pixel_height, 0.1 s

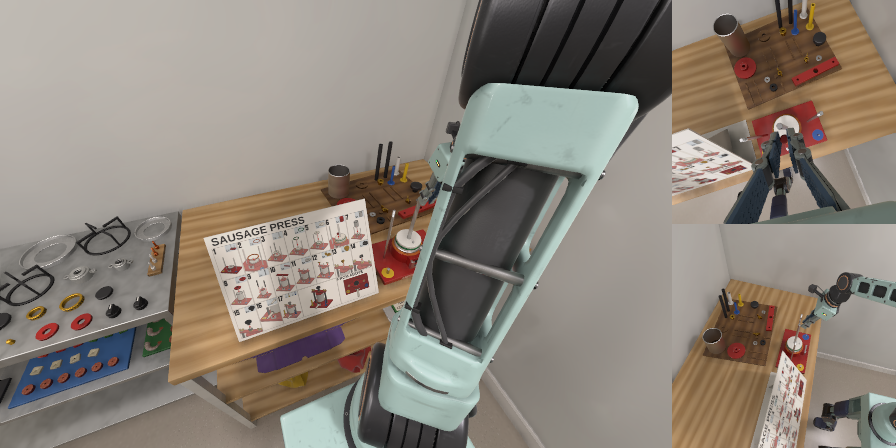R 249 429 541, -9 94 33, 96 0 28, 12. Base. Camera 709, 0 70 71, 100 0 0

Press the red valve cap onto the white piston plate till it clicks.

R423213225499495501494 B500500500
